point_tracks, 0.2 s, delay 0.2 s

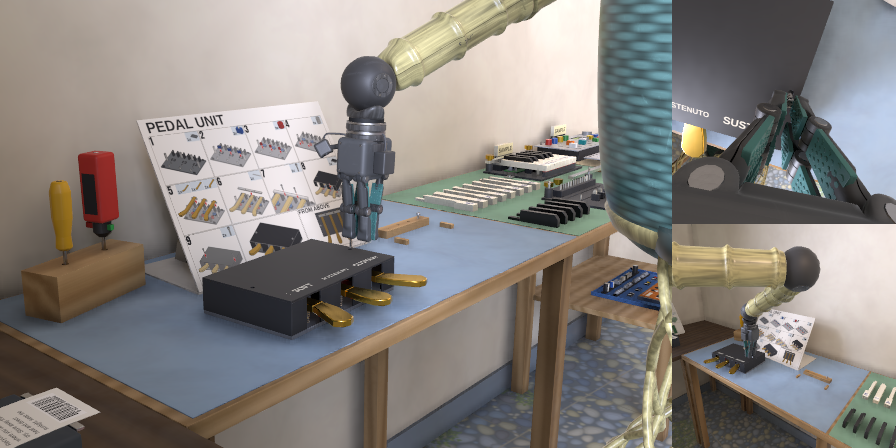R 40 7 1286, -5 98 20, 59 -13 79, 8. Camera 432, 0 -97 -26
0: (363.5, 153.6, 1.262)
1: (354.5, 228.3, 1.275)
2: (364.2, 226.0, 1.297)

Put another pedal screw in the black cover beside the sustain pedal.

0: (362.9, 154.0, 1.263)
1: (355.3, 228.4, 1.279)
2: (362.3, 226.7, 1.295)
